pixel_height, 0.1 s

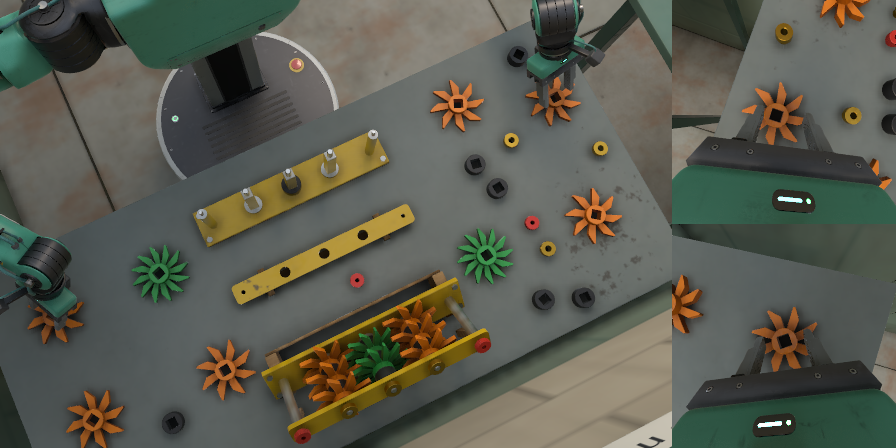R -563 1321 37, -31 86 -40, -78 1 63, 57. L 487 1310 505, 29 87 -41, -81 0 -58, 57. Base. Camera 1367, 1 99 17, 100 -1 0

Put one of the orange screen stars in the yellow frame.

R049313035 L555092057 B500500500
